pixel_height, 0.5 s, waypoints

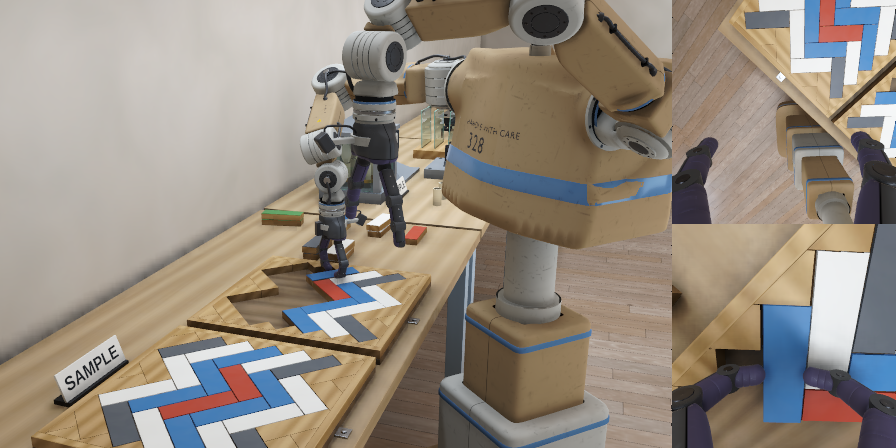R -12 609 1569, 0 100 0, 42 0 -91, 32, tips 0 -25 130, 0 24 131. L 52 308 999, 0 100 0, -42 0 91, 126, tips 0 75 146, 0 -74 147. Base. Camera 638, 0 30 96, 100 1 0

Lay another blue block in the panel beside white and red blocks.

R332274029500500500514t500493500i500507500 L373222330
